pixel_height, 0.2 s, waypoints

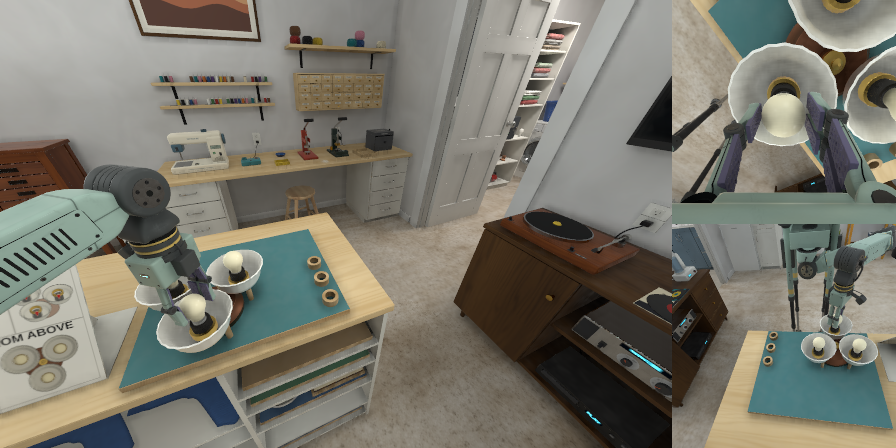R -288 375 290, 0 100 0, 20 0 98, 51. Base. Camera 529, 0 54 84, 100 0 0

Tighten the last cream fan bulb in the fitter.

R191303154500500500491 B500500500
